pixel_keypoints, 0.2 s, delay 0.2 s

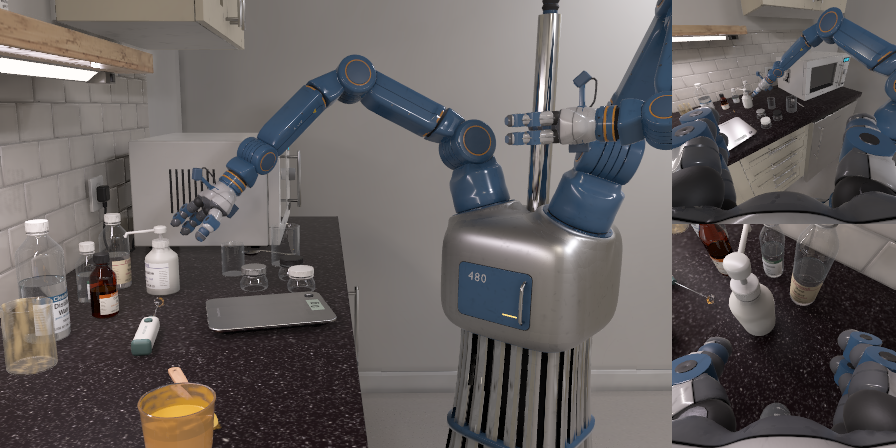R -312 8 1329, -61 75 -25, -54 -16 83, 100, tips 0 -62 116, 15 60 118, -15 60 118. L 342 -171 1082, -84 -3 54, 54 -17 83, 115, tips 0 72 116, 15 -71 117, -15 -71 117. Camera 379, 0 -98 -19

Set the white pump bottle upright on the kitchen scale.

R382468460353539460335523459t500504500i500496500m500496500 L762350500
